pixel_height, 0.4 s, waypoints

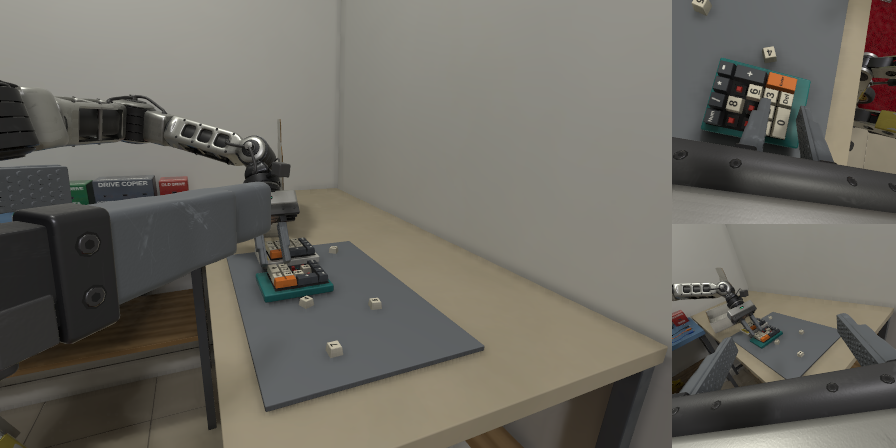R -91 34 151, 35 7 93, 94 0 -35, 110. L -105 235 579, 23 81 -54, -92 0 -39, 30. Camera 299, 0 28 96, 100 -2 0

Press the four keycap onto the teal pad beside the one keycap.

R127197265 L299268066504462503500
